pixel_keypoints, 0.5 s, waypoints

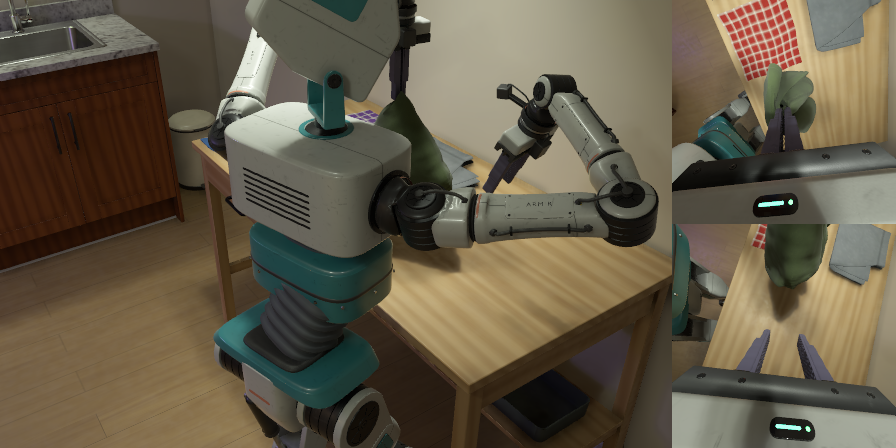R 343 -89 1446, -21 58 78, 75 -42 51, 51. L 143 -298 1575, 2 85 53, 92 -23 33, 4. Base. Camera 1771, -2 -85 -53

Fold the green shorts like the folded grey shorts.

R691408491650464496674443497 L568223489569301488562302492 B500500500
